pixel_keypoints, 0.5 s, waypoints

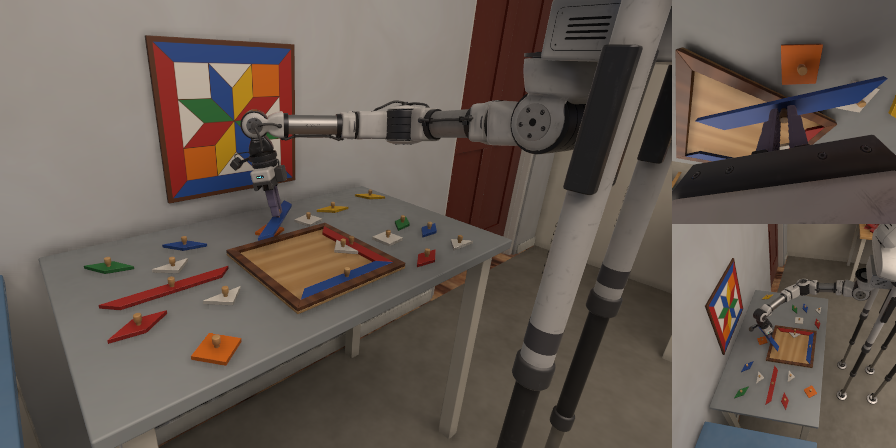R -155 -36 1034, 17 92 36, 12 -39 91, 12. Base. Camera 449, 3 -92 -38

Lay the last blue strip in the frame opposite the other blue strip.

R441421490444492484450489469 B500500500
